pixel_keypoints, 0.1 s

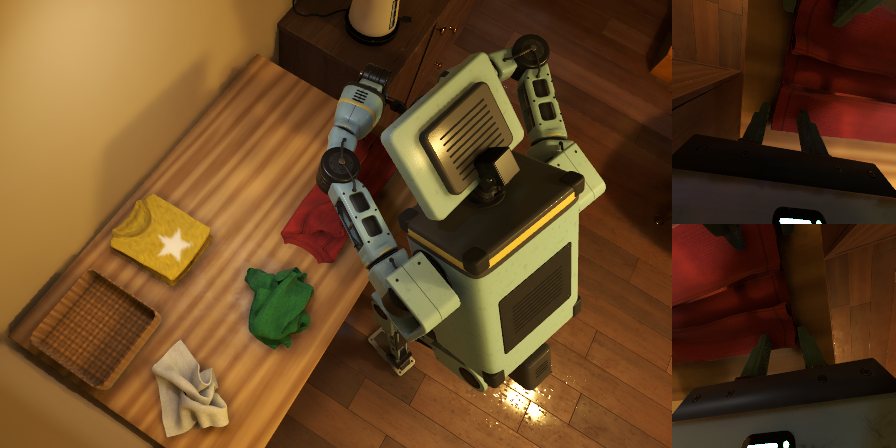R 188 -215 1602, -24 39 89, 54 -71 45, 39. L 93 -281 1622, -7 51 86, -53 71 -46, 39. Base. Camera 1412, 10 -37 -92

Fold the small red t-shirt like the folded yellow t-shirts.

R576362508556403507566384507 L534321507524372506534353506 B500500500
